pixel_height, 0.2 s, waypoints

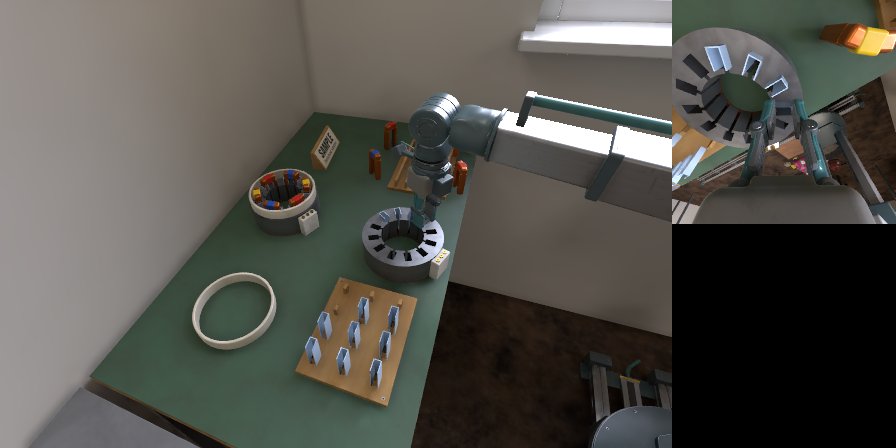R 141 549 556, 0 100 0, 84 0 55, 20. Base. Camera 620, -6 70 71, 100 9 0

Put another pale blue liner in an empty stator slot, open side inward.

R423216071500500500511 B500500500
